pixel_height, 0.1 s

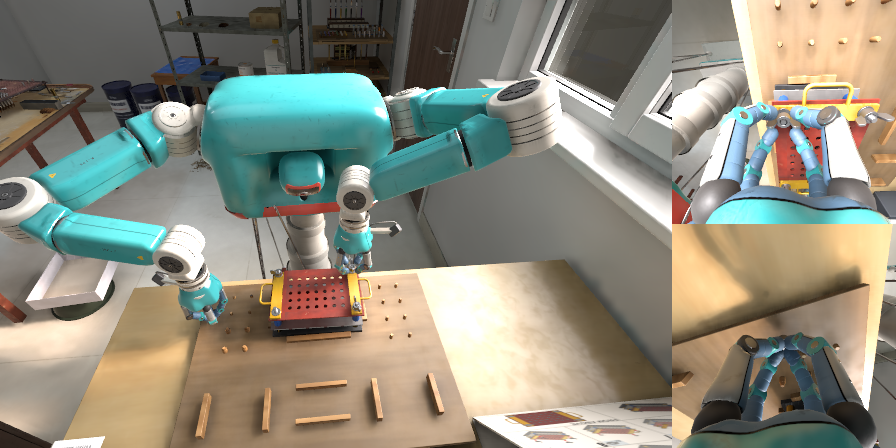R -276 627 384, 0 100 0, 85 0 53, 3, tips 0 -8 121, 9 0 123, 0 8 123, -9 0 123. L 40 556 473, 0 100 0, 74 0 -68, 24, tips 0 19 123, 19 0 123, 0 -19 123, -19 0 123. Base. Camera 671, 0 67 74, 100 -1 0

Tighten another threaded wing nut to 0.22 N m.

R216309070500464500497t500505498i490500494m500490494r510500494 L351264115500500500501t500500500i500500500m500500500r500500500 B500500500
